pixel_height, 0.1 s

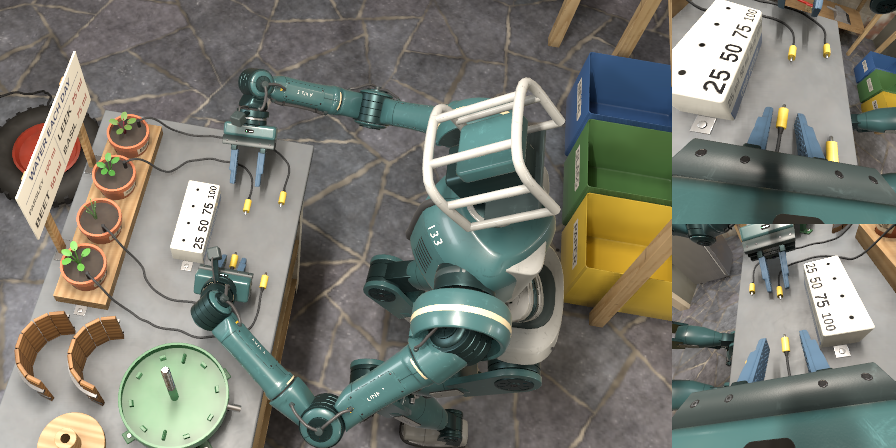R -94 1583 950, -9 61 -79, -99 1 12, 43. L -113 1638 775, 13 61 78, 99 0 -17, 31. Base. Camera 1659, 6 88 47, 100 -7 0

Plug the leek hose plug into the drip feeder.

L233263012500500500500 B500500500
